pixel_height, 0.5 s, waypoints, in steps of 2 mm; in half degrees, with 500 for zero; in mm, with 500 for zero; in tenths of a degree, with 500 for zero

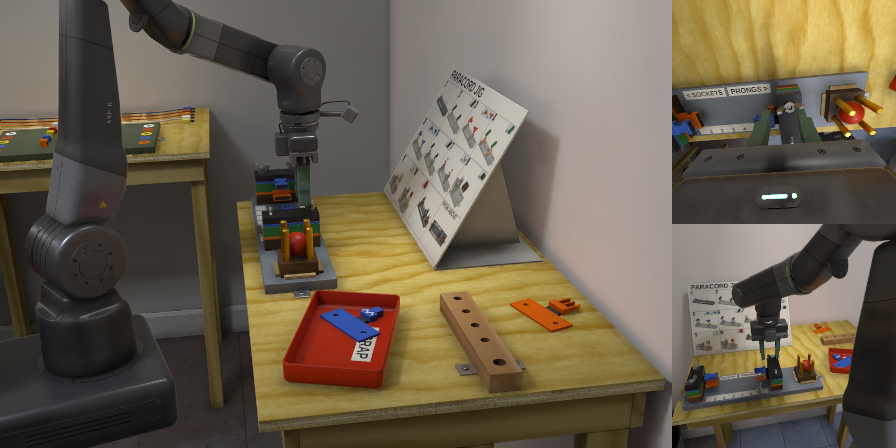R -70 464 1360, 0 100 0, 14 0 -99, 36. Base. Camera 1395, -1 36 93, 100 2 0

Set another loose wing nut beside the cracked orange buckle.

R308193465500500500500 B500500500
